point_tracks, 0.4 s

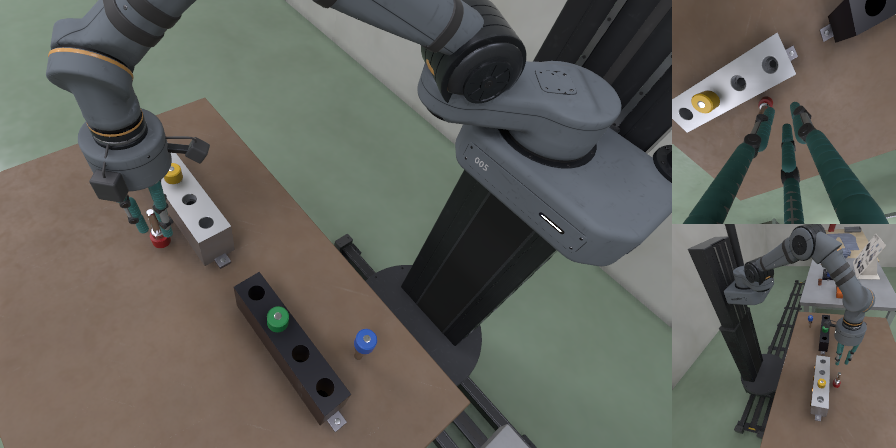R -293 -4 694, -12 57 82, 80 54 -26, 30. Base. Camera 726, 12 -57 -82
0: (136.3, 172.0, 0.596)
1: (145.4, 212.6, 0.701)
2: (166.4, 229.1, 0.688)
base: (0.000, 0.000, 0.000)

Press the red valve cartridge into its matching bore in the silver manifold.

0: (126.2, 151.9, 0.615)
1: (141.3, 192.1, 0.723)
2: (152.3, 212.9, 0.702)
